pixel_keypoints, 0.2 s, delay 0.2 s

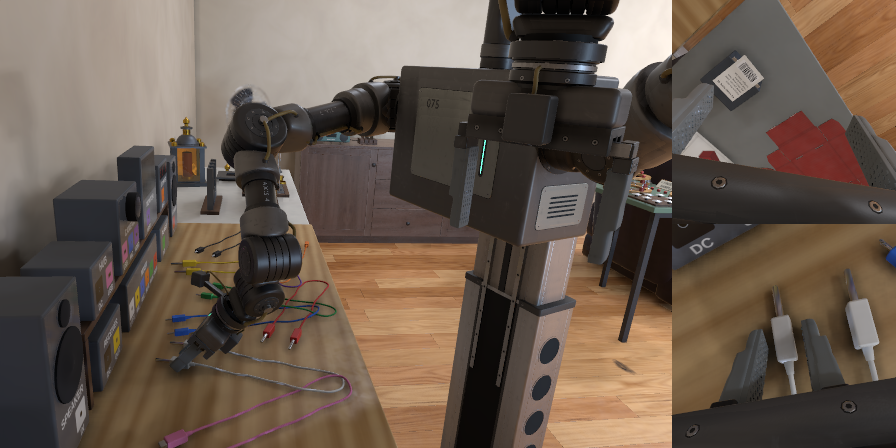R -278 244 908, -71 65 28, 12 -28 95, 30. L 163 4 432, -6 95 30, 77 23 -60, 110. Base. Camera 534, 6 -95 -29

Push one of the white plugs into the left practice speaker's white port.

R389641500345703516349695485 L712292500
